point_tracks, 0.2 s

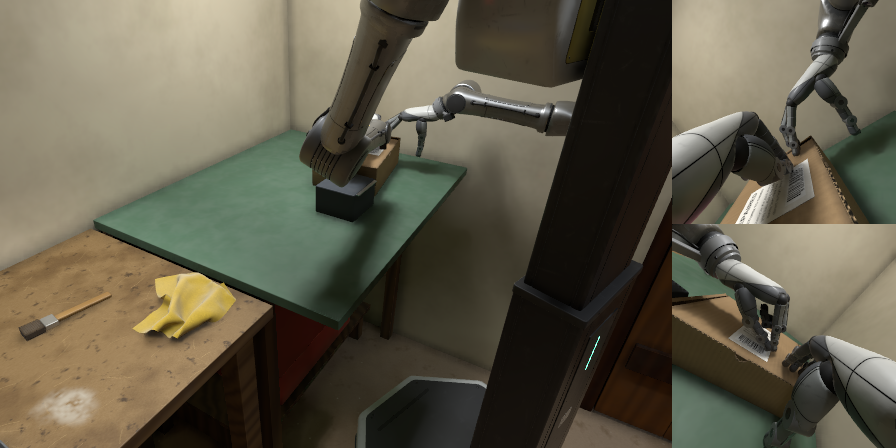R 200 -238 1361, -27 77 58, -85 -47 23, 95, tips 10 -4 134, 25 107 136, 7 107 135, -11 107 132. L 115 -242 1334, 19 39 90, -29 90 -33, 0, tips 19 -51 133, 17 -60 137, 7 -48 70, -11 -46 62. Base. Camera 1350, 3 -87 -50
0: (415.7, 107.9, 1.291)
1: (418.0, 152.5, 1.348)
2: (384.3, 136.2, 1.374)
3: (0.010, -0.004, 0.134)
4: (0.025, 0.107, 0.136)
5: (0.007, 0.107, 0.135)
6: (-0.011, 0.107, 0.132)
10: (368.8, 117.1, 1.226)
11: (372.9, 144.4, 1.331)
12: (374.6, 138.7, 1.338)
13: (0.019, -0.051, 0.133)
14: (0.017, -0.060, 0.137)
15: (0.007, -0.048, 0.070)
16: (-0.011, -0.046, 0.062)
base: (0.000, 0.000, 0.000)

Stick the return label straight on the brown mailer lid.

0: (415.1, 109.3, 1.295)
1: (418.0, 153.7, 1.350)
2: (384.9, 138.3, 1.378)
3: (0.009, -0.004, 0.134)
5: (0.005, 0.102, 0.137)
10: (372.4, 118.7, 1.224)
11: (376.2, 146.0, 1.329)
12: (378.0, 140.3, 1.335)
13: (0.021, -0.073, 0.122)
14: (0.023, -0.027, 0.121)
15: (0.007, -0.049, 0.070)
